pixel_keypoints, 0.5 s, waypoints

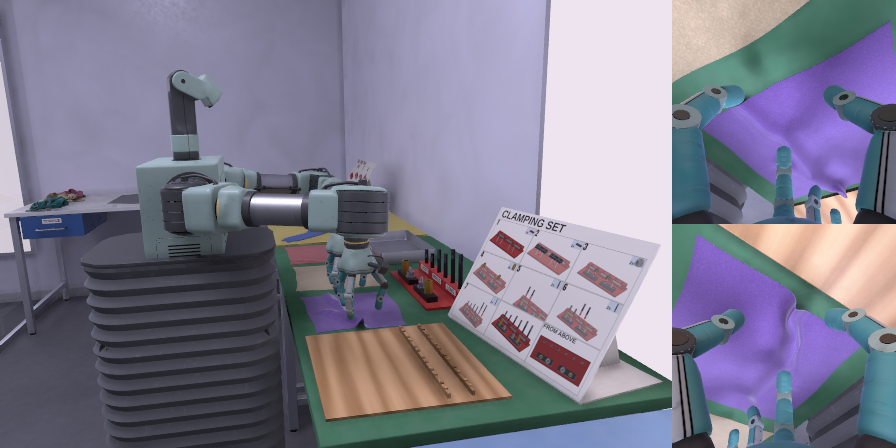R 54 199 1200, 3 98 20, -99 6 -15, 84, tips 0 -49 146, 44 25 147, -44 25 146. L 23 165 1380, 3 98 21, 99 -6 15, 84, tips 0 50 147, 43 -25 147, -43 -25 147. Base. Camera 486, -3 -98 -20

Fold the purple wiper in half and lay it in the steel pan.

R521550495539620497504626488t500508500i493496500m507496500 L506524502522584500491586510t500492500i493504500m507505500 B500500500
